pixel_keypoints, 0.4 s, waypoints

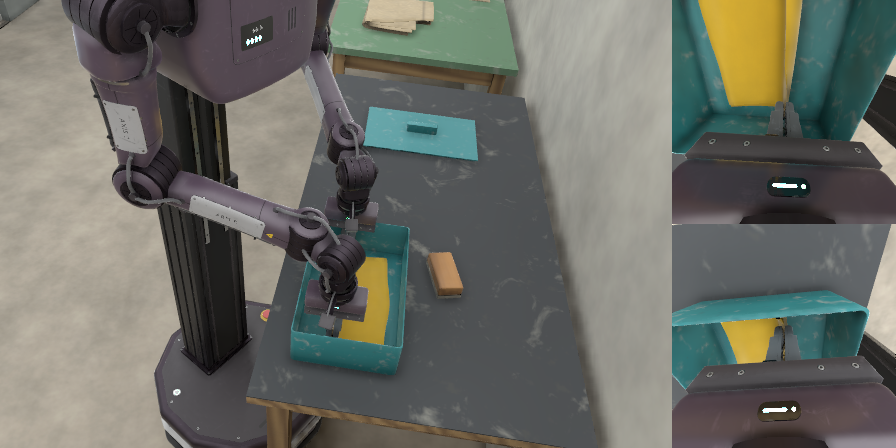R -6 210 1106, -7 72 69, -99 -14 5, 2. L 25 49 1278, -7 72 69, -99 -15 5, 2. Base. Camera 964, 7 -72 -69

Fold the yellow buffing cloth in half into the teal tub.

R489610516498669514473664515 L506482513490536513512542512 B500500500
